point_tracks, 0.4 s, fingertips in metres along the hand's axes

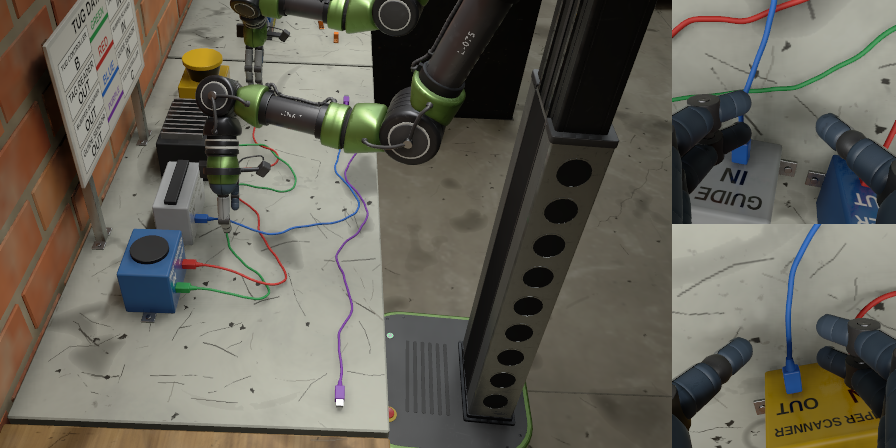R -202 -377 1679, -4 81 58, -6 58 -81, 41, tips 0 -30 145, 12 29 147, -12 29 146. L -209 -18 1273, -5 69 73, 4 73 -68, 42, tips 0 30 146, 12 -29 147, -12 -29 147. Base. Camera 925, 4 -75 -66
0: (254.6, 29.1, 1.609)
1: (257.9, 70.6, 1.704)
2: (254.1, 80.2, 1.654)
3 thumb: (0.000, -0.030, 0.145)
4 index: (0.012, 0.029, 0.147)
5 middle: (-0.012, 0.029, 0.146)
10: (222.0, 167.3, 1.186)
11: (225.7, 225.3, 1.252)
12: (228.1, 202.3, 1.294)
13 thumb: (0.000, 0.030, 0.146)
14 index: (0.012, -0.029, 0.147)
15 middle: (-0.012, -0.029, 0.147)
base: (0.000, 0.000, 0.000)

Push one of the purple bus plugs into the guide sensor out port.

0: (284.5, 30.8, 1.619)
1: (288.8, 71.8, 1.715)
2: (277.4, 80.7, 1.667)
4 index: (0.012, 0.030, 0.147)
5 middle: (-0.012, 0.030, 0.146)
10: (258.5, 210.4, 1.111)
11: (265.9, 270.1, 1.176)
12: (253.8, 245.7, 1.216)
13 thumb: (0.000, 0.031, 0.146)
14 index: (0.012, -0.030, 0.147)
15 middle: (-0.012, -0.030, 0.147)
